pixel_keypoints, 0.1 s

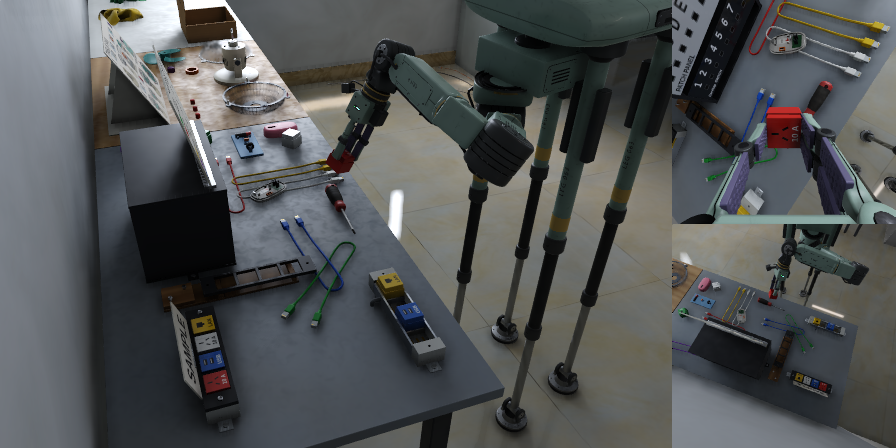R 23 -173 1436, -41 75 51, 63 -17 76, 40. Base. Camera 1632, 0 -82 -57

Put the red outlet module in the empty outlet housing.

R538339465510410464525409460 B500500500
